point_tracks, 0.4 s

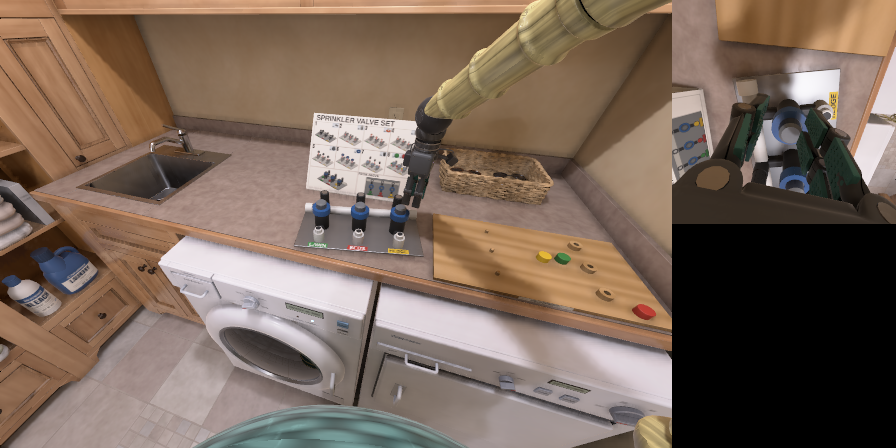R 234 -84 735, -1 76 64, -47 57 -68, 45. Base. Camera 558, 0 -76 -65
0: (422.4, 157.6, 0.658)
1: (415.6, 189.9, 0.757)
2: (410.0, 200.5, 0.713)
base: (0.000, 0.000, 0.000)

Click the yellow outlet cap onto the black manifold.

0: (461.9, 166.6, 0.638)
1: (448.0, 198.1, 0.739)
2: (448.0, 210.5, 0.692)
